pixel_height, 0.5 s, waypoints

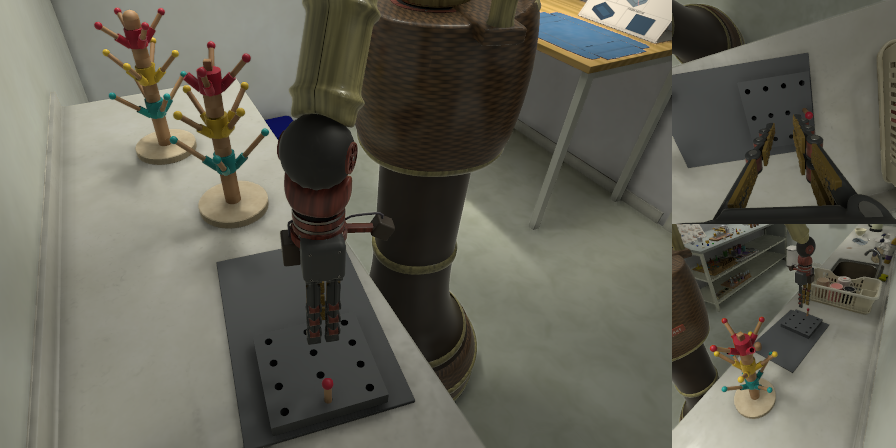R -26 543 422, -1 100 -4, 18 -3 -98, 29. Base. Camera 697, 0 65 76, 100 1 0

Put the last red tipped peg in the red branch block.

R331363119505485498500
